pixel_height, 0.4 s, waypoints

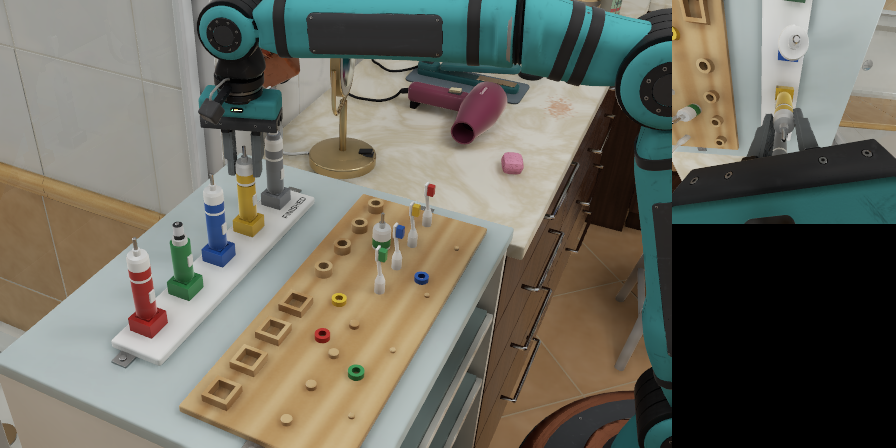R -130 619 1019, 0 100 0, -99 0 14, 27. Camera 735, 1 58 82, 100 -1 0

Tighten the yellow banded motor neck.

R244166116500500500515
